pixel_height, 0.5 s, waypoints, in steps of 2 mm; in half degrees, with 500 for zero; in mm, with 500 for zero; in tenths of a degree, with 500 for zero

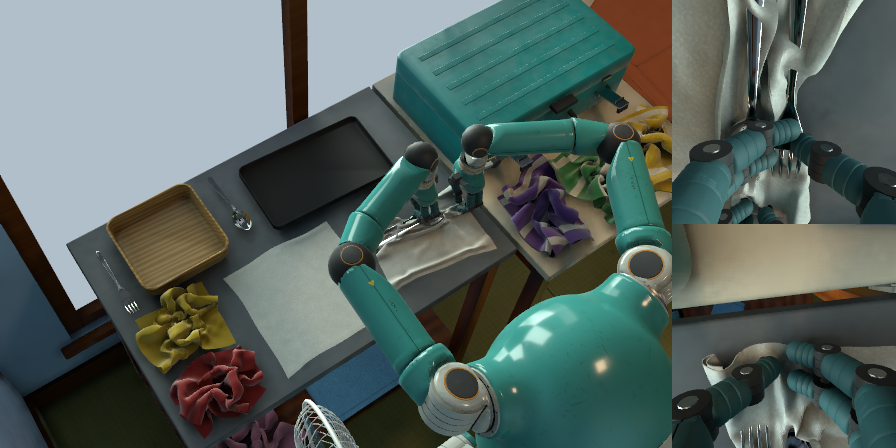R 338 1668 1091, 0 100 -2, 52 -2 -86, 4, tips 0 -11 145, 12 10 146, -12 10 147. L 238 1657 1059, 11 99 8, -52 -1 85, 1, tips 0 13 144, 12 3 144, -12 -12 145. Base. Camera 2466, 2 85 52, 100 -2 0

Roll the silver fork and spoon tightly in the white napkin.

R461201398500500500502t500498501i500500500m500500500 L415212403500500500499t500495498i500501499m500504498 B500500500
